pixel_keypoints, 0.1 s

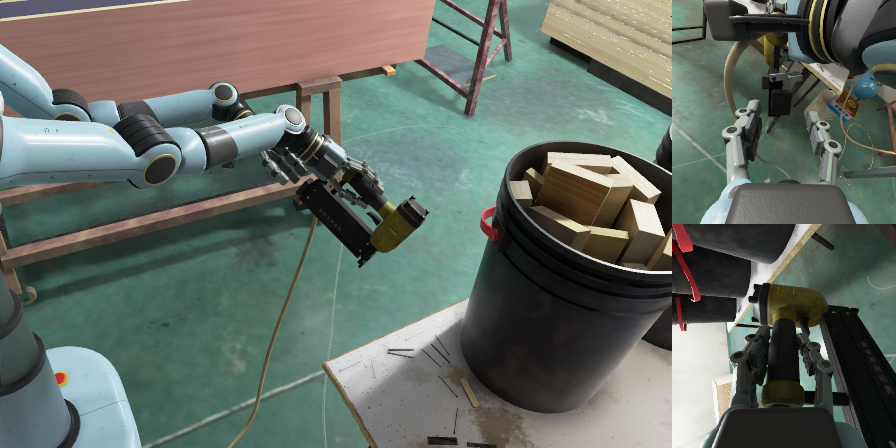R 74 -59 1209, 77 58 26, -64 69 35, 35. L -96 -100 1254, 67 74 -10, -39 23 -89, 59. Camera 1645, 10 -74 -66

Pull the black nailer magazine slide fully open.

R489402499537448503531459493 L425376495453443499470430497
